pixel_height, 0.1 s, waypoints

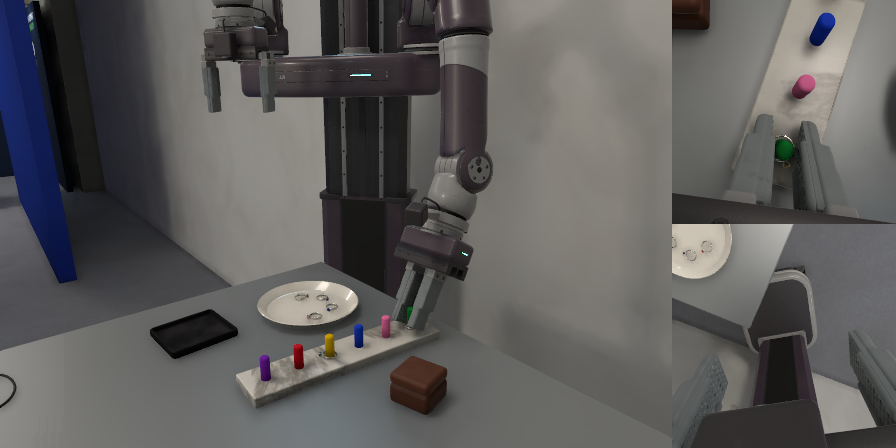R -164 52 887, 0 100 0, -95 0 33, 94. L 95 335 644, -38 87 -32, -65 0 76, 19. Camera 366, -1 29 96, 100 3 0

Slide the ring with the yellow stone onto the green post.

R240104314 L408316031500501499509
